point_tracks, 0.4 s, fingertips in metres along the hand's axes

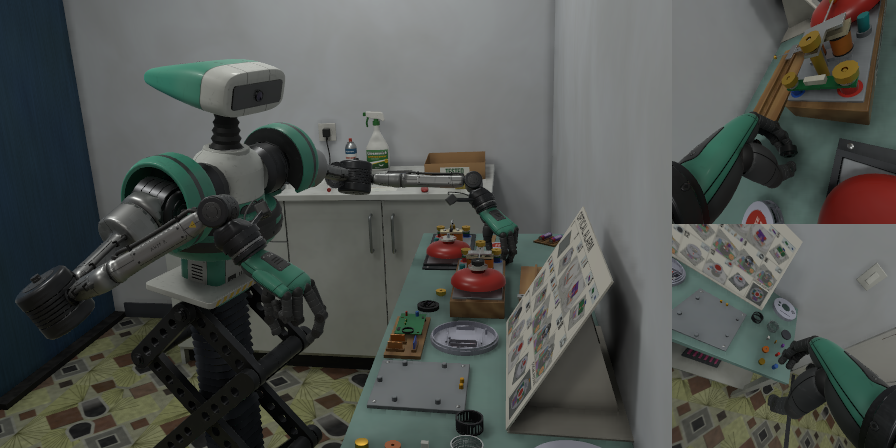R -66 167 1088, 7 96 28, 91 5 -40, 49, tips 15 14 124, 24 79 125, 6 79 125, -10 40 66, -21 39 60. L 436 96 1853, 7 96 27, -54 -19 82, 22, tips 15 -29 124, 24 -65 125, 6 -65 125, -9 -40 66, -21 -39 59. Base. Camera 648, -7 -96 -28
0: (286.6, 257.0, 1.054)
1: (274.1, 326.3, 1.102)
2: (313.1, 331.2, 1.074)
3 thumb: (0.015, 0.014, 0.124)
4 index: (0.024, 0.079, 0.125)
5 middle: (0.006, 0.079, 0.125)
6 ring: (-0.010, 0.040, 0.066)
7 little: (-0.021, 0.039, 0.060)
10: (496.8, 215.7, 1.821)
11: (491.3, 256.9, 1.870)
12: (502.7, 260.5, 1.836)
13 thumb: (0.015, -0.029, 0.124)
14 index: (0.024, -0.065, 0.125)
15 middle: (0.006, -0.065, 0.125)
16 ring: (-0.009, -0.040, 0.066)
17 little: (-0.021, -0.039, 0.059)
base: (0.000, 0.000, 0.000)

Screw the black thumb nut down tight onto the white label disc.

0: (286.6, 257.0, 1.054)
1: (274.0, 326.4, 1.102)
2: (313.2, 331.3, 1.074)
7 little: (-0.022, 0.039, 0.059)
10: (496.6, 214.8, 1.820)
11: (489.5, 255.2, 1.875)
12: (503.6, 260.2, 1.830)
13 thumb: (0.015, -0.020, 0.124)
14 index: (0.024, -0.074, 0.125)
15 middle: (0.006, -0.074, 0.125)
